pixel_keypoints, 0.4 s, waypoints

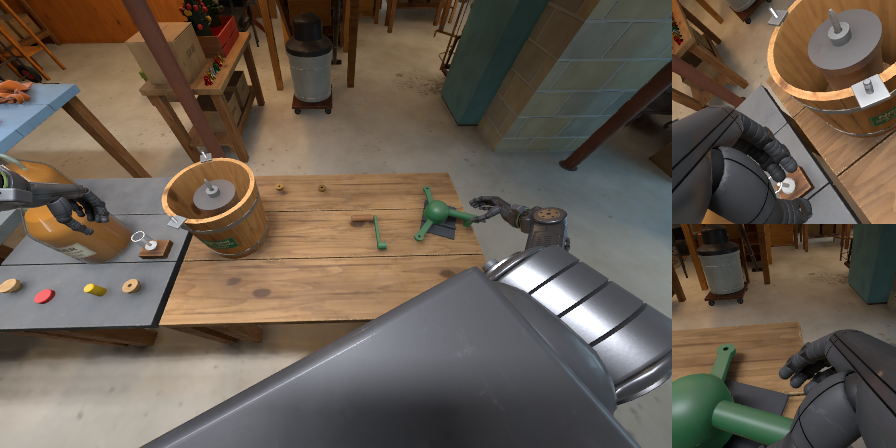R 462 -44 754, -65 21 73, 33 -78 53, 61, tips 13 3 104, 17 76 105, 4 76 105, -11 77 102, -23 78 91. L -492 -1 456, 3 73 68, 1 68 -73, 23, tips 13 -21 105, 18 -56 106, 4 -57 106, -11 -57 103, -23 -59 92. Base. Camera 691, 0 -56 -83

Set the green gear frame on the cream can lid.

R655473566615501558617471560t500500500i500500500m500500500r500500500l500500500 L205419500251509500267488500t500500500m499500500r500499500l500500500 B500500500
